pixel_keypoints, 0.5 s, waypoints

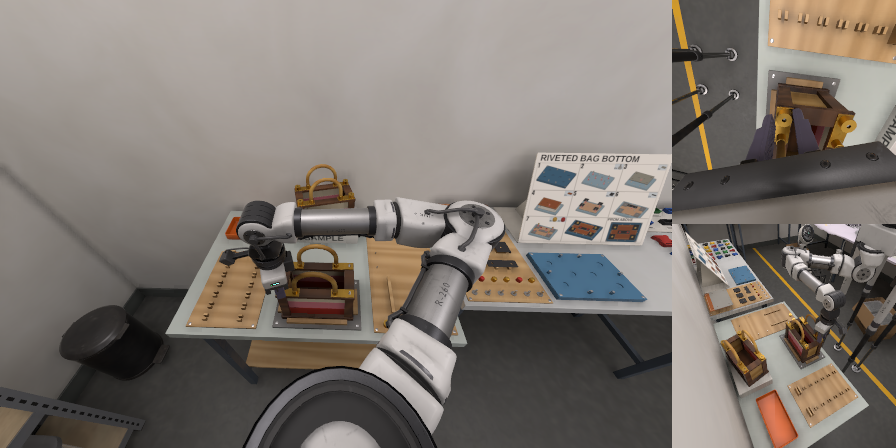R -139 158 580, 0 71 70, -32 -66 68, 25. Base. Camera 666, 0 -72 -70

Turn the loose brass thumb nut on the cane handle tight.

R434550501452595524435593478 B500500500
